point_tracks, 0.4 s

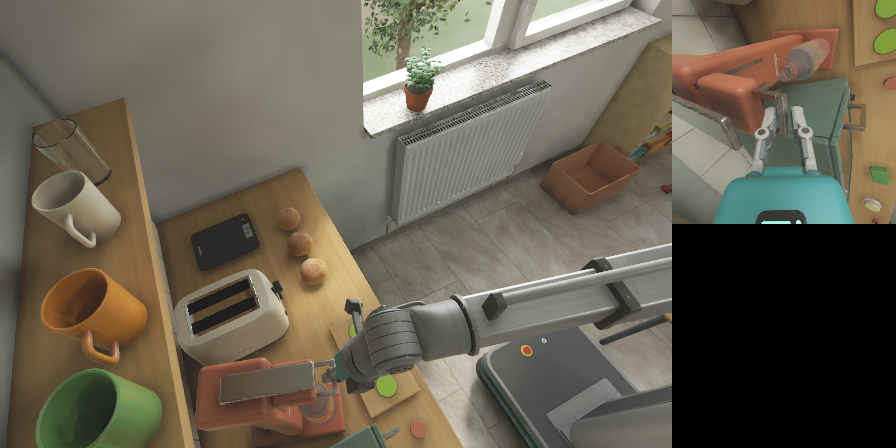R -3 271 613, -41 57 71, 90 14 40, 15. Camera 1921, -8 -57 -82
0: (365.2, 355.7, 0.528)
1: (324.2, 376.3, 0.606)
2: (342.2, 375.6, 0.621)

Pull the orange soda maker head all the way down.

0: (365.1, 355.8, 0.528)
1: (328.0, 376.2, 0.609)
2: (338.5, 375.8, 0.618)
